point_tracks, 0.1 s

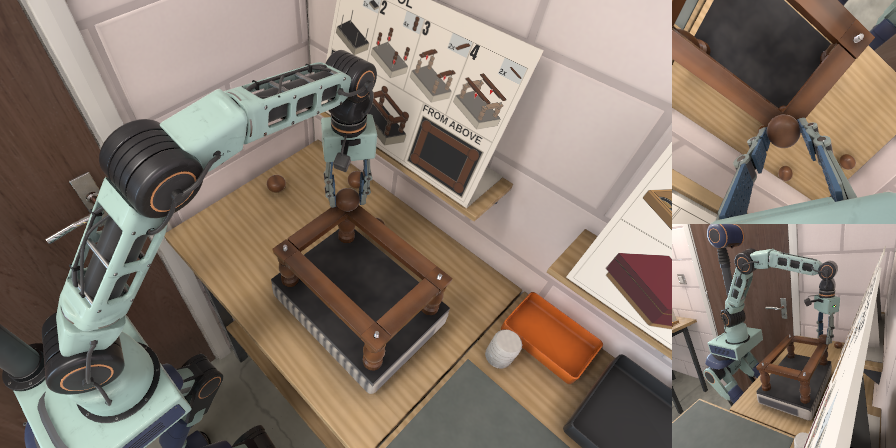R 24 -60 951, 1 64 77, -99 9 -6, 50. Base. Camera 924, -1 -62 -79
0: (347.3, 150.6, 0.858)
1: (363.1, 192.8, 0.953)
2: (329.9, 195.5, 0.948)
base: (0.000, 0.000, 0.000)

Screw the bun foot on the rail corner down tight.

0: (347.4, 150.7, 0.858)
1: (359.8, 198.1, 0.943)
2: (332.7, 190.3, 0.957)
